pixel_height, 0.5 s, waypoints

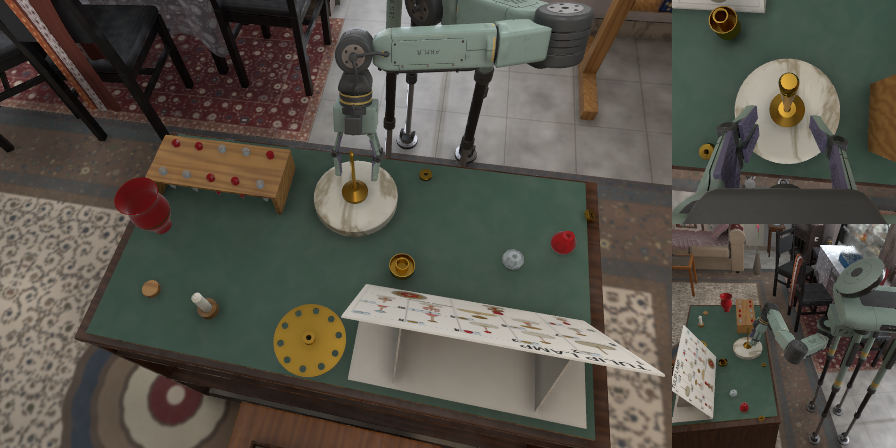R -27 818 578, -4 90 -43, -99 2 14, 66. Base. Camera 920, -8 88 48, 100 9 0

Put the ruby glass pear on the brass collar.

R403152144503476500499
